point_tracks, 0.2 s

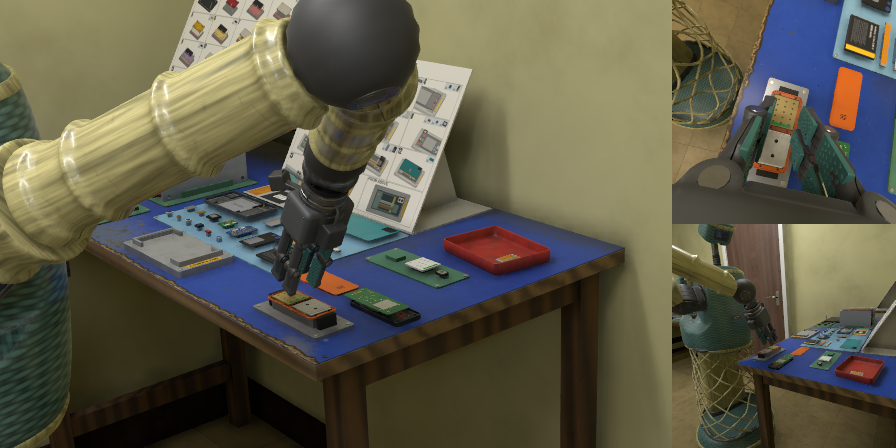R -54 68 1596, -24 71 67, 80 -24 55, 29. Base. Camera 645, -6 -95 -32
0: (316.4, 210.3, 1.516)
1: (282.6, 275.0, 1.583)
2: (311.0, 265.8, 1.610)
base: (0.000, 0.000, 0.000)

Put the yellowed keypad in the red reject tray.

0: (304.6, 204.4, 1.539)
1: (268.3, 269.6, 1.601)
2: (302.6, 258.6, 1.635)
